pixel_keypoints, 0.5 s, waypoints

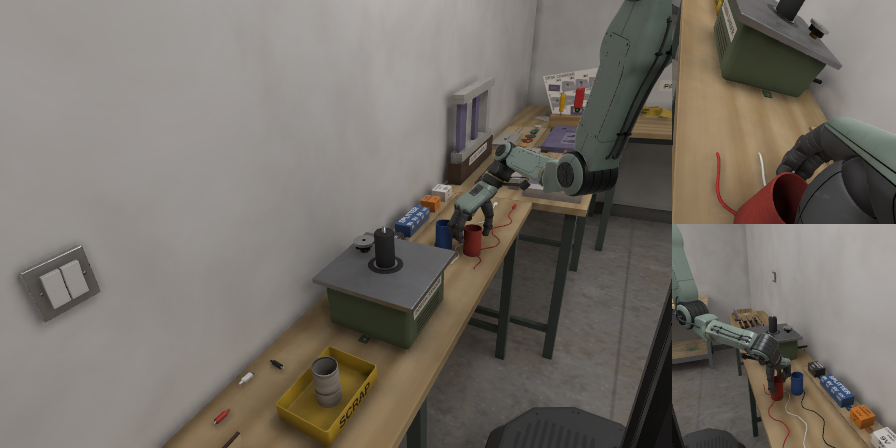R 432 32 1332, 9 89 44, -97 19 -18, 70, tips 19 11 148, 31 101 150, 8 101 150, -13 49 79. Camera 1507, -9 -89 -44

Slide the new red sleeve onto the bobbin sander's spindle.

R636462499644511498625517501t500511500i500489500m500489500r500500500
